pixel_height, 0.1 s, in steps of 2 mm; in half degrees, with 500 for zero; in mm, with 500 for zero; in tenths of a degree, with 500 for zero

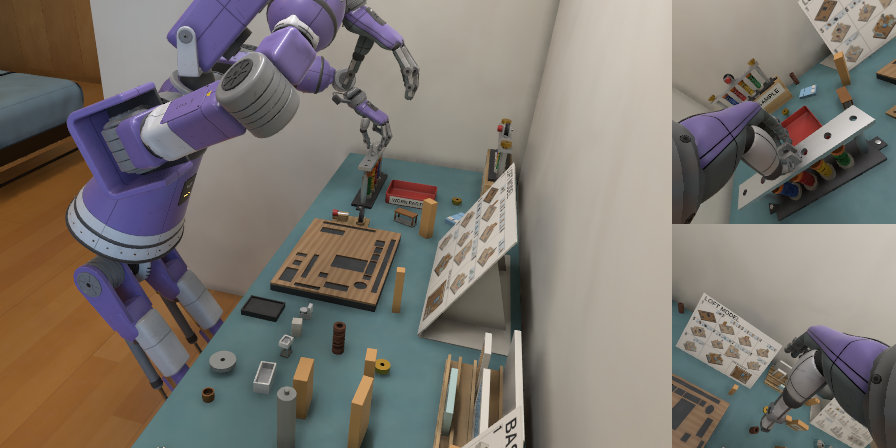R 91 248 998, 0 100 0, 96 0 -27, 96, tips 15 -12 123, 21 106 124, 4 106 125, -13 107 122. L 155 593 1646, 7 100 1, -95 7 29, 19, tips 15 -30 123, 24 -65 125, 6 -64 124, -10 -44 55. Base. Camera 1552, 3 47 88, 100 -6 0

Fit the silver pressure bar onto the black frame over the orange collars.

R377086652 L373145477501500500485t502477491i498513496m500512494r500500500 B500500500
